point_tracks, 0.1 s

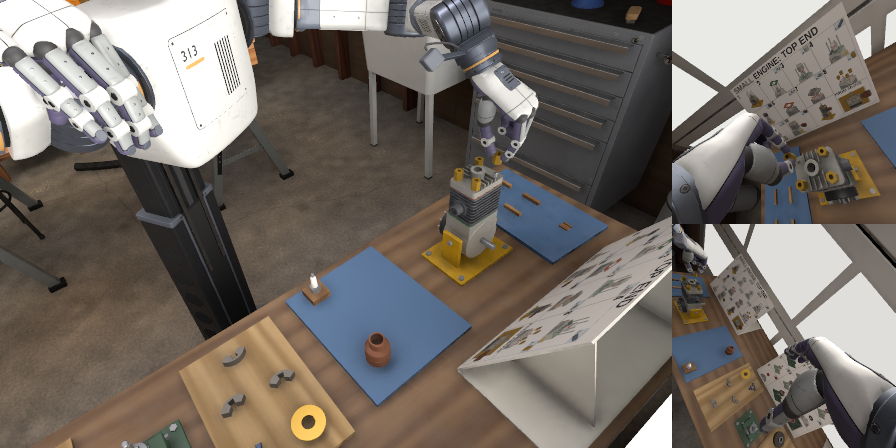R -220 -96 402, 11 74 66, 91 20 -37, 96, tips 15 -12 123, 21 106 124, 4 106 125, -13 107 122, -28 104 102. L 274 -122 727, 10 74 67, -72 -40 56, 2, tips 16 -35 124, 16 -59 125, 7 -45 63, -10 -42 56, -22 -42 51. Base. Camera 668, -10 -74 -67
0: (22.6, -26.0, 0.322)
1: (56.4, 112.3, 0.423)
2: (144.7, 126.6, 0.380)
3: (0.015, -0.012, 0.123)
4: (0.021, 0.106, 0.124)
5: (0.004, 0.106, 0.125)
6: (-0.013, 0.107, 0.122)
7: (-0.028, 0.104, 0.102)
10: (510.2, 82.3, 0.647)
11: (491.9, 148.5, 0.733)
12: (504.4, 152.7, 0.721)
13: (0.016, -0.035, 0.124)
14: (0.016, -0.059, 0.125)
15: (0.007, -0.045, 0.063)
16: (-0.010, -0.042, 0.056)
17: (-0.022, -0.042, 0.051)
base: (0.000, 0.000, 0.000)

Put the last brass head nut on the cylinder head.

0: (21.6, -25.2, 0.322)
1: (55.7, 113.0, 0.423)
2: (144.0, 127.3, 0.380)
10: (510.0, 88.4, 0.655)
11: (492.8, 153.5, 0.740)
12: (503.9, 157.2, 0.729)
13: (0.017, -0.045, 0.121)
14: (0.018, -0.049, 0.122)
17: (-0.021, -0.041, 0.051)
